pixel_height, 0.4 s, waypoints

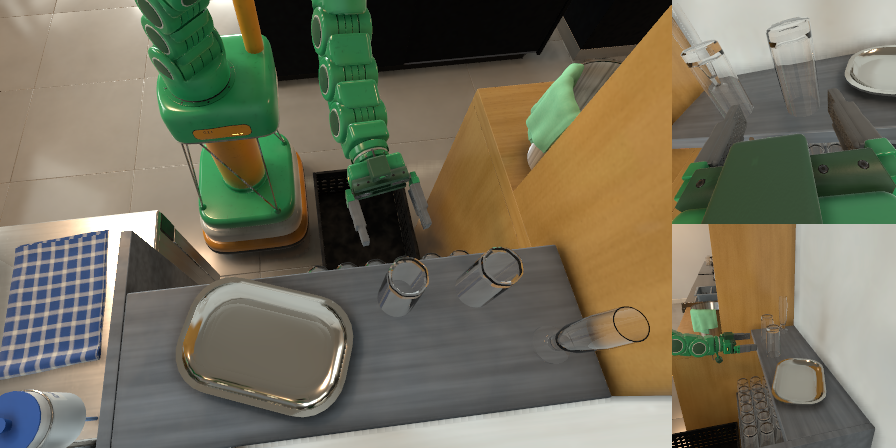R 94 596 257, 27 11 -96, -96 6 -27, 94. Camera 670, -1 91 41, 100 1 0

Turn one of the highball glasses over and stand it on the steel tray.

R392239058487518504500
